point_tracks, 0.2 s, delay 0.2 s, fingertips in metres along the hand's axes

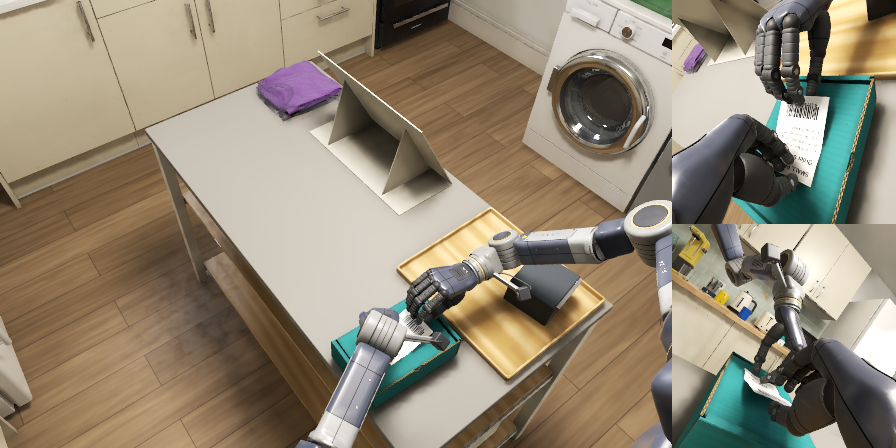R 180 195 1160, -61 75 27, -61 -22 -76, 19, tips 16 29 124, 21 63 125, 4 63 125, -13 64 122, -28 66 109. L 100 253 1134, -1 71 70, -11 69 -71, 10, tips 15 -34 124, 21 -60 125, 4 -59 126, -13 -60 122, -28 -62 109. Base. Camera 1111, 0 -65 -76
0: (460.7, 275.2, 1.127)
1: (426.5, 317.7, 1.175)
2: (417.4, 316.1, 1.145)
3 thumb: (0.016, 0.029, 0.124)
4 index: (0.021, 0.063, 0.125)
5 middle: (0.004, 0.063, 0.125)
6 ring: (-0.013, 0.064, 0.122)
7 little: (-0.028, 0.066, 0.109)
10: (388.7, 311.9, 1.050)
11: (383.8, 354.1, 1.123)
12: (384.5, 341.4, 1.144)
13 thumb: (0.015, -0.034, 0.124)
14 index: (0.021, -0.060, 0.125)
15 middle: (0.004, -0.059, 0.126)
16 ring: (-0.013, -0.060, 0.122)
17 little: (-0.028, -0.062, 0.109)
base: (0.000, 0.000, 0.000)

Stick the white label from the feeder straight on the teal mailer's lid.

0: (468.5, 269.5, 1.143)
1: (434.5, 311.9, 1.190)
2: (425.8, 310.1, 1.161)
3 thumb: (0.015, 0.030, 0.124)
10: (387.8, 314.1, 1.056)
11: (383.0, 358.3, 1.125)
12: (383.9, 342.5, 1.152)
14 index: (0.021, -0.071, 0.128)
15 middle: (0.004, -0.064, 0.127)
base: (0.000, 0.000, 0.001)
